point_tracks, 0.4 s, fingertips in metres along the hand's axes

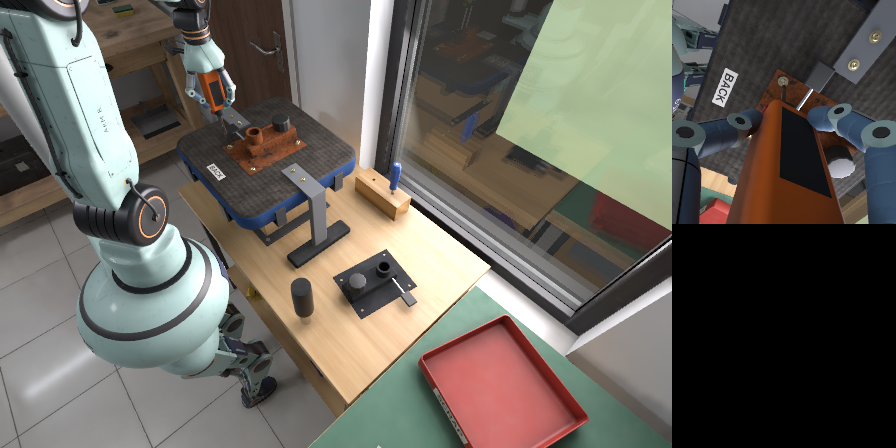R -310 -321 905, 0 62 78, 76 -51 41, 41, tips 0 -27 146, 26 15 146, -26 14 146. Base. Camera 916, 0 -61 -79
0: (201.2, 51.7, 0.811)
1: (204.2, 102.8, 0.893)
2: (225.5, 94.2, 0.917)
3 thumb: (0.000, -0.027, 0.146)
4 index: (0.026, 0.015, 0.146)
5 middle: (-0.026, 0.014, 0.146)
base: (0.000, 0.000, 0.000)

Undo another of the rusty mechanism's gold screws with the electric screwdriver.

0: (202.8, 55.3, 0.818)
1: (207.9, 104.7, 0.902)
2: (224.0, 98.2, 0.922)
3 thumb: (0.000, -0.002, 0.134)
4 index: (-0.007, -0.004, 0.127)
5 middle: (0.006, -0.004, 0.128)
